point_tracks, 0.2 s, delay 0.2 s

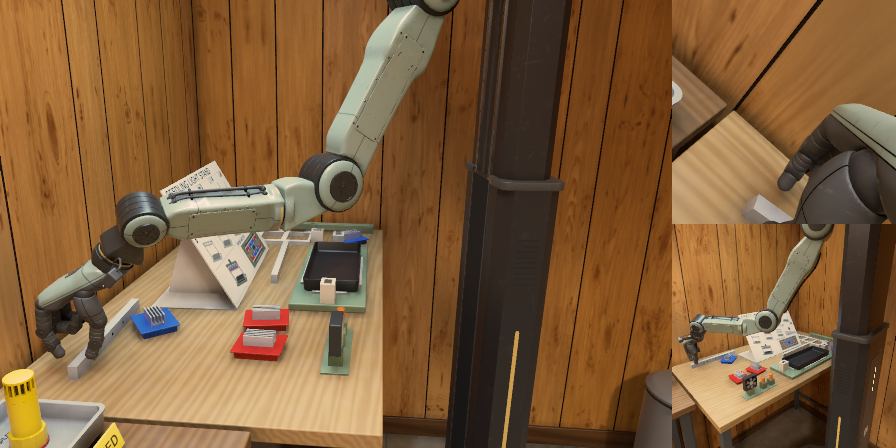R -440 211 870, -4 95 32, -100 -5 0, 19, tips 19 29 149, 20 83 150, 8 52 88, -14 48 80. Base. Camera 489, 1 -96 -27
0: (65.1, 283.4, 0.831)
1: (85.5, 348.7, 0.870)
2: (62.3, 347.6, 0.869)
3: (0.019, 0.029, 0.149)
4: (0.020, 0.083, 0.150)
5: (0.008, 0.052, 0.088)
6: (-0.014, 0.048, 0.080)
base: (0.000, 0.000, 0.000)

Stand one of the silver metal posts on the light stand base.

0: (81.0, 248.9, 0.890)
1: (96.2, 315.5, 0.911)
2: (74.4, 315.0, 0.911)
3: (0.019, 0.030, 0.148)
5: (0.008, 0.052, 0.089)
